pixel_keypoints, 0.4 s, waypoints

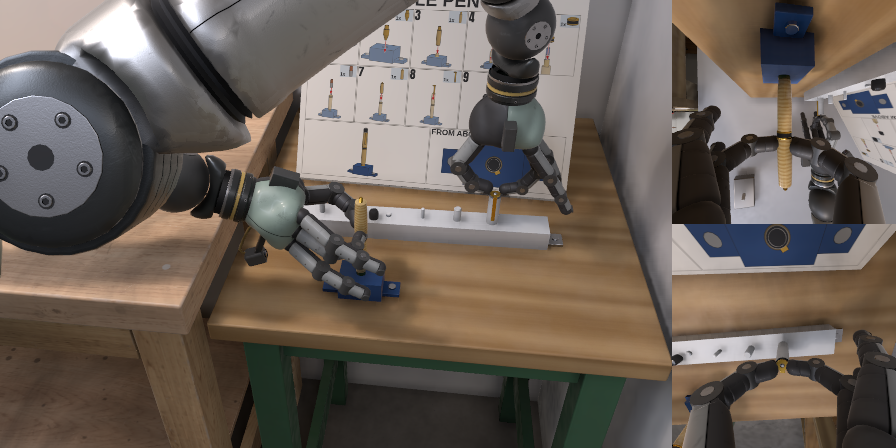R 218 -42 875, 4 79 61, 99 7 -15, 7, tips 0 -15 129, 23 83 143, 0 10 131, -23 88 140. L 36 10 788, 94 26 21, 3 -68 73, 9, tips 0 14 128, 23 -77 145, 0 -12 131, -23 -77 145. Base. Camera 1405, -4 -79 -61

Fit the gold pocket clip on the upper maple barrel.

R670321490652441491667442492t500507496i500496502m500489494r500494503 L433472502527502497527519505t500486493i500499500m500529474r500499500 B500500500
